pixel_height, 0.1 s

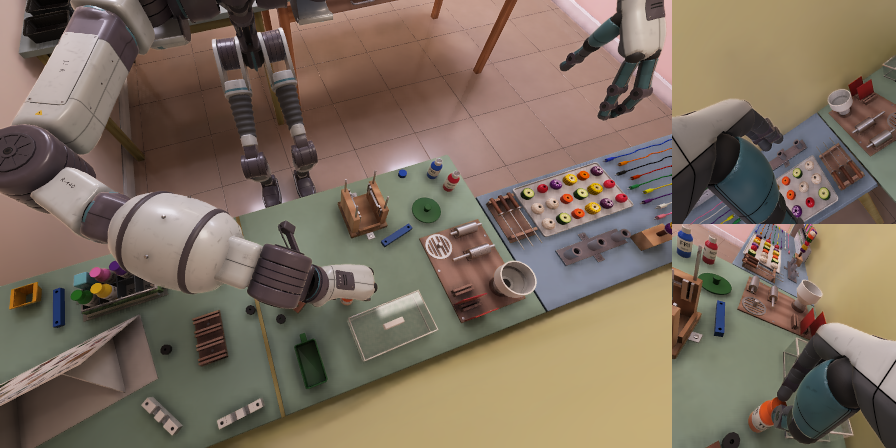R 30 676 149, 0 100 0, 100 0 3, 0, tips 21 44 152, 24 72 154, 9 54 85. L 524 441 522, 0 100 0, -27 0 96, 119, tips 22 14 152, 30 -130 154, 6 -130 154. Base. Camera 767, 0 91 42, 100 0 0

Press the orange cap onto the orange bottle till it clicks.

R347291082501500501500t501509497i501493497m500500497 L588086325500500500500 B500500500
